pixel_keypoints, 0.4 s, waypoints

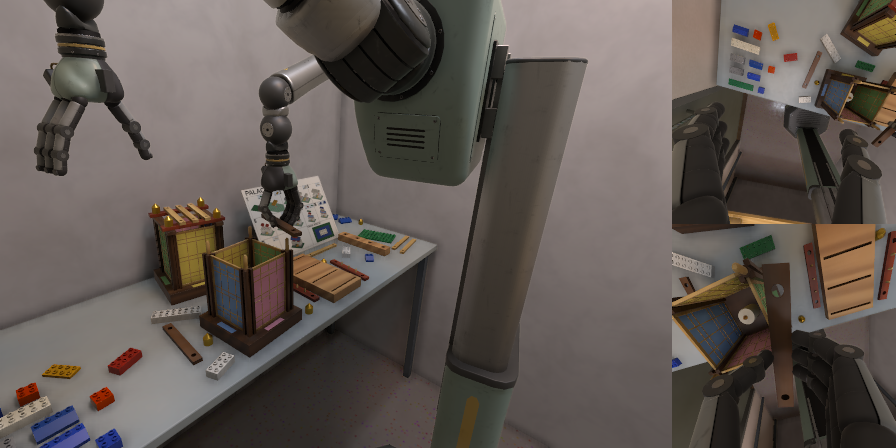R -146 -12 915, -1 94 35, 79 -21 58, 20, tips 0 -21 145, 23 17 146, 0 16 147, -23 16 147. L -384 -111 567, -5 94 35, 46 -29 84, 126, tips 0 76 145, 23 -74 147, 0 -74 147, -23 -74 147. Base. Camera 604, 4 -94 -34

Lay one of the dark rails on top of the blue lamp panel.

R384439381385515389394511387t500507498i500498500m500496499r500497499 L253280499 B500500500
